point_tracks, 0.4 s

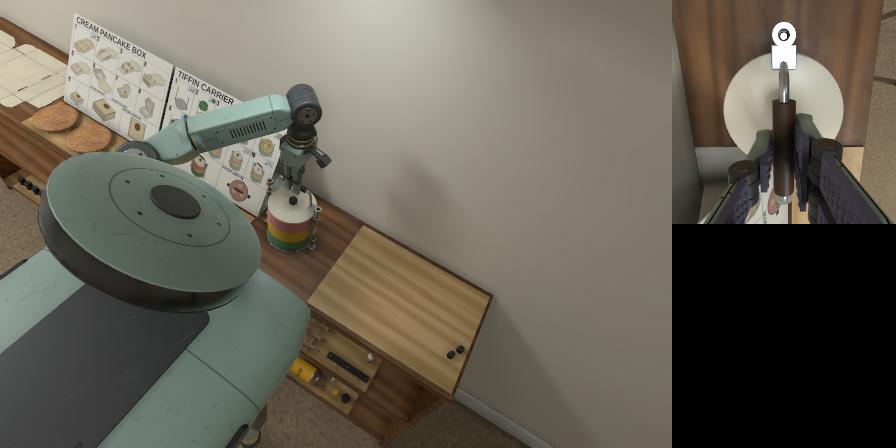R -107 -107 1074, -15 60 79, -52 63 -58, 15. Base. Camera 1037, 15 -59 -79
0: (298.0, 148.1, 0.979)
1: (298.0, 178.4, 1.084)
2: (290.4, 185.9, 1.064)
base: (0.000, 0.000, 0.000)

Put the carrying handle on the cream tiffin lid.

0: (297.8, 150.0, 0.984)
1: (297.2, 180.6, 1.087)
2: (291.0, 186.7, 1.070)
